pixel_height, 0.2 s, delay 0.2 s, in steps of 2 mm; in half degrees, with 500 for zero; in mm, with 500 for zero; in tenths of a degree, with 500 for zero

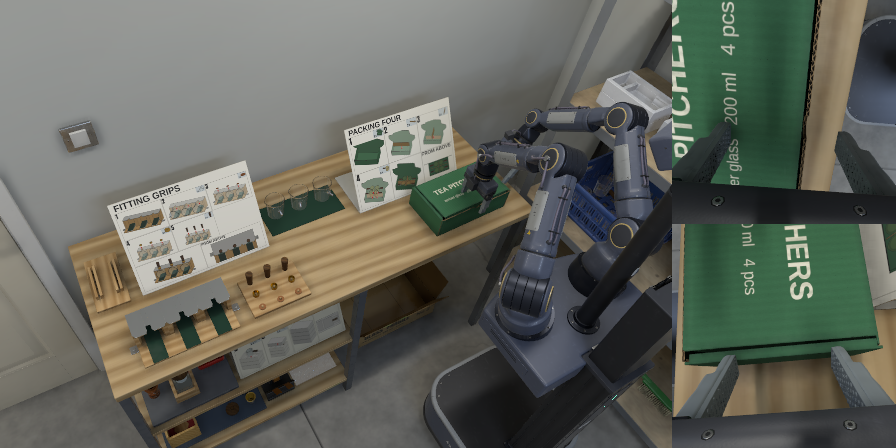R 639 1378 1398, -44 86 -25, -49 0 87, 80. L 529 1369 1254, -1 100 4, 47 4 -88, 90. Base. Camera 2323, 4 77 64, 100 -5 0

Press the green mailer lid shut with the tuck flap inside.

R495172469501500500499 L472201471497500499500 B500500500
